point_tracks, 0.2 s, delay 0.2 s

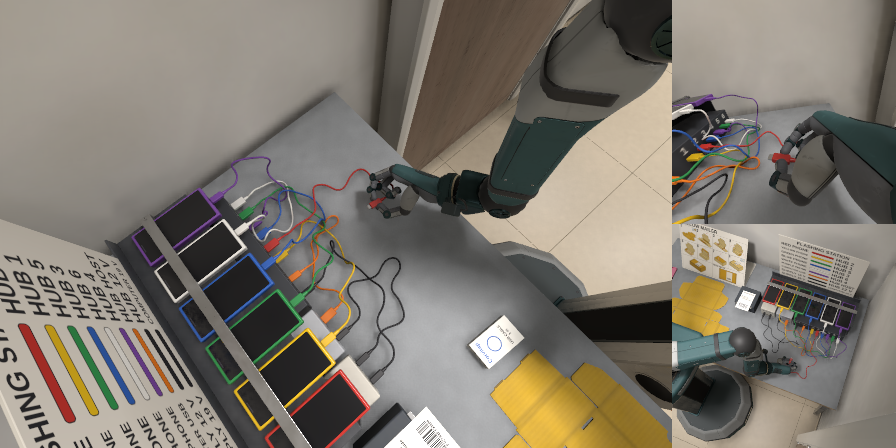R 74 -38 700, -68 52 51, -43 -85 30, 2, tips 17 34 106, 19 58 108, 7 45 63. Base. Camera 719, -5 -31 -95
0: (421.1, 167.6, 0.638)
1: (374.8, 208.5, 0.697)
2: (369.8, 199.3, 0.703)
3: (0.017, 0.034, 0.106)
4: (0.019, 0.058, 0.108)
5: (0.007, 0.045, 0.063)
base: (0.000, 0.000, 0.000)

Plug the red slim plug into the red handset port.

0: (414.8, 166.6, 0.608)
1: (368.1, 210.5, 0.667)
2: (362.9, 201.8, 0.673)
3: (0.018, 0.043, 0.102)
4: (0.020, 0.049, 0.104)
base: (0.000, 0.000, -0.001)
